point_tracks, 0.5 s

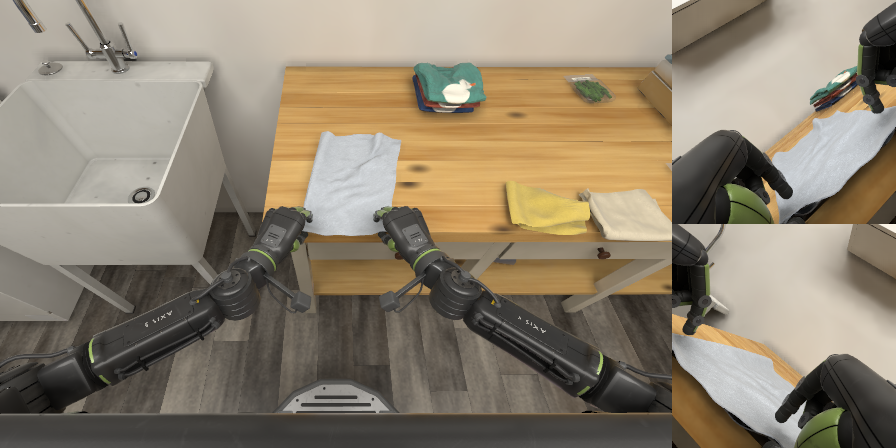R 94 5 674, -26 -7 96, -31 -94 -15, 10, tips 15 28 124, 16 63 126, 6 44 74, -10 40 66, -22 40 59. L -64 6 672, 26 -6 96, -31 94 14, 10, tips 15 -29 124, 15 -63 126, 7 -44 74, -10 -40 66, -22 -39 59. Base. Head 0 56. Camera 1426, 0 -55 -83
0: (405.5, 230.3, 0.558)
1: (381.0, 231.8, 0.676)
2: (377.0, 218.7, 0.672)
3: (0.015, 0.028, 0.124)
4: (0.016, 0.063, 0.126)
5: (0.006, 0.044, 0.074)
6: (-0.010, 0.040, 0.066)
7: (-0.022, 0.040, 0.059)
10: (281.4, 230.5, 0.556)
11: (303.1, 232.2, 0.674)
12: (307.2, 219.2, 0.670)
13: (0.015, -0.029, 0.124)
14: (0.015, -0.063, 0.126)
15: (0.007, -0.044, 0.074)
16: (-0.010, -0.040, 0.066)
17: (-0.022, -0.039, 0.059)
base: (0.000, 0.000, 0.000)
head: (-0.001, 0.977)

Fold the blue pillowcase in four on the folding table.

0: (406.7, 233.0, 0.558)
1: (381.3, 231.9, 0.675)
2: (378.6, 223.2, 0.672)
3: (0.015, 0.036, 0.124)
4: (0.017, 0.051, 0.125)
6: (-0.010, 0.041, 0.066)
7: (-0.021, 0.040, 0.058)
10: (280.3, 233.4, 0.557)
11: (302.8, 232.5, 0.674)
12: (305.6, 223.7, 0.671)
13: (0.015, -0.036, 0.124)
14: (0.016, -0.053, 0.126)
15: (0.006, -0.044, 0.074)
head: (0.000, 0.977)
